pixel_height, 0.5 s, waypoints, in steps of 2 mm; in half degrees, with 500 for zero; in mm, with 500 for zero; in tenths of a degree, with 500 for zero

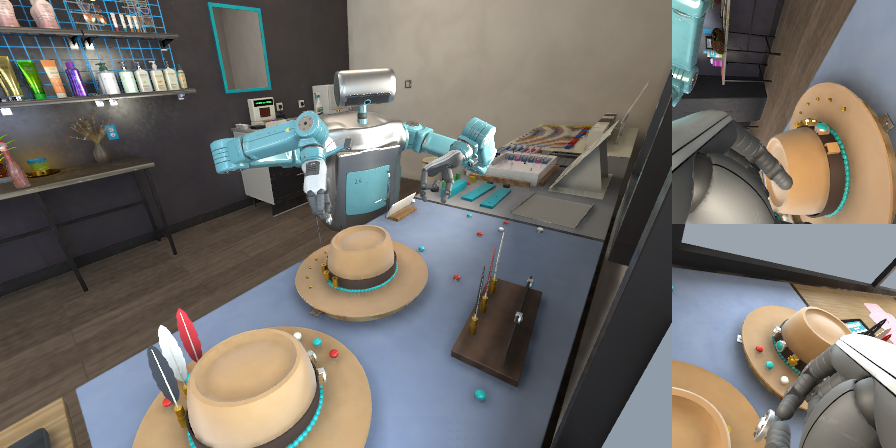R -42 304 666, 15 99 -2, -18 1 -98, 0, tips 18 35 106, 19 55 108, 7 45 63. L 261 323 805, -19 76 -62, 96 1 -29, 20, tips 15 -23 124, 15 -71 125, 7 -44 74. Base. Camera 1320, -3 44 90, 100 6 0

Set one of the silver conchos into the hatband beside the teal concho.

R374216495501437497501t501506498i501493496m500500500 L422203493483533508500t500500500i500500500m500500500
